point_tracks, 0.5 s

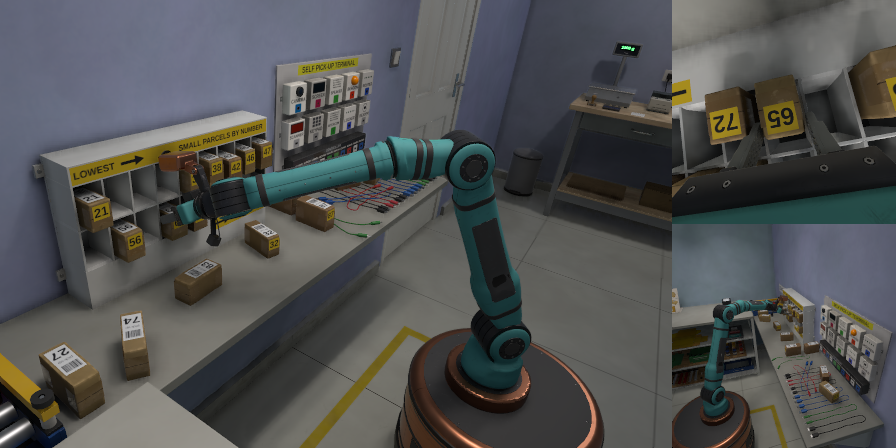R -406 -23 1190, -77 15 62, -55 34 -76, 58. Base. Camera 728, 9 -89 -46
0: (203.1, 205.7, 1.115)
1: (187.3, 209.2, 1.219)
2: (162.3, 219.1, 1.160)
base: (0.000, 0.000, 0.000)

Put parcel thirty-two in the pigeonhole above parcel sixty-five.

0: (213.9, 210.4, 1.099)
1: (196.9, 213.5, 1.203)
2: (172.2, 223.8, 1.144)
